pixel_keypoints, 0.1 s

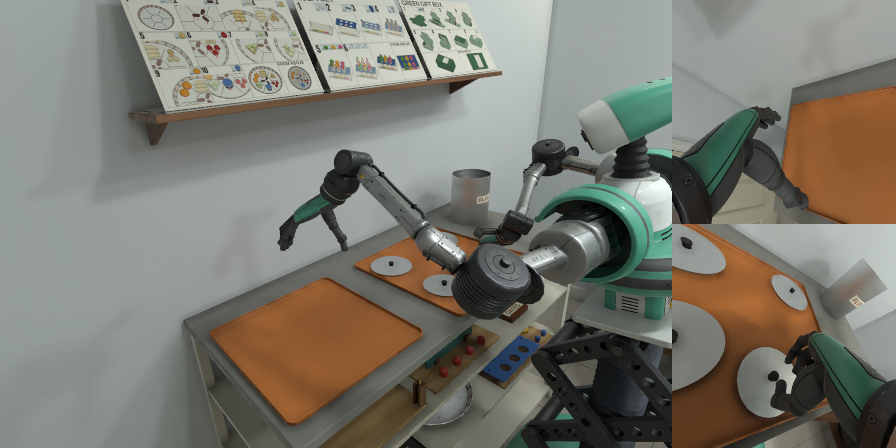R 485 135 1247, 7 91 40, -14 -39 91, 16, tips 17 25 107, 17 68 108, 6 44 74, -10 41 66, -21 39 59. L -46 50 885, 7 92 37, 95 6 -31, 96, tips 15 21 118, 21 -114 119, 4 -115 120, -12 -115 117, -28 -112 97. Base. Camera 664, -7 -93 -37

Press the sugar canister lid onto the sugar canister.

R653514500652568500647560500t500500500i500500500m500500500r500500500l500500499 L474456501502533502458528500t500500500i500500500m500500501r500500500l500499500 B500500500
